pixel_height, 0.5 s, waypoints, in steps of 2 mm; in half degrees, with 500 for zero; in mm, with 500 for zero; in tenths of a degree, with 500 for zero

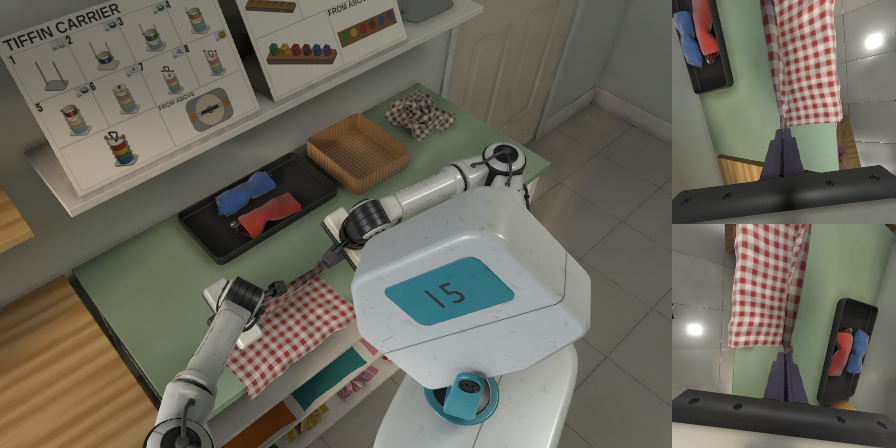R -8 1040 836, -29 90 33, -59 -44 68, 2. L -227 1037 653, -28 90 34, 58 44 -68, 2. Base. Camera 1942, 0 74 67, 100 0 0

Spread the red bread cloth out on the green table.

R339275439498500498498 L233346440498499499498
